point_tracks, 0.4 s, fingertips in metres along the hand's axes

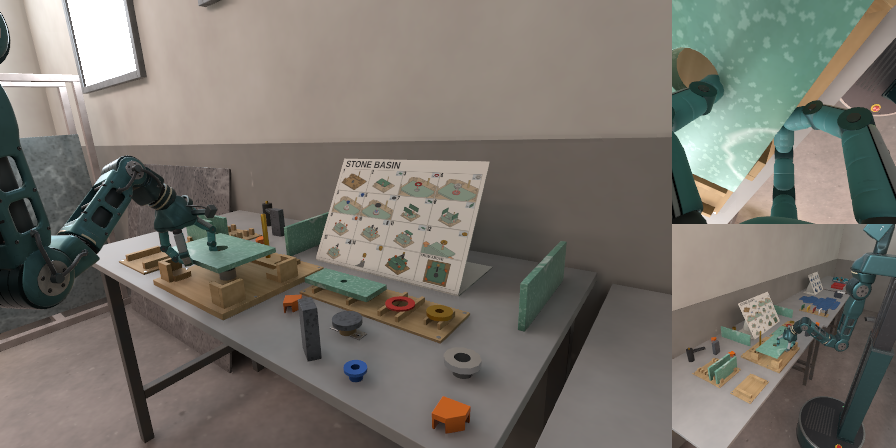R -340 89 913, 15 92 36, -65 37 -67, 36, tips 0 -63 151, 7 4 141, -7 4 141. Base. Camera 383, -7 -96 -26
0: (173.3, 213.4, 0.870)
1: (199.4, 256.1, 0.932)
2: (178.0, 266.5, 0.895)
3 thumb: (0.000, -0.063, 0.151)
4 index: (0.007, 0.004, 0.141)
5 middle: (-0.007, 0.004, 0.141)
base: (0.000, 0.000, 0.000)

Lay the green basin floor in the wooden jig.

0: (176.8, 221.7, 0.866)
1: (201.5, 264.7, 0.925)
2: (186.1, 273.0, 0.898)
3 thumb: (0.000, 0.003, 0.127)
4 index: (-0.016, -0.009, 0.120)
5 middle: (0.017, -0.010, 0.120)
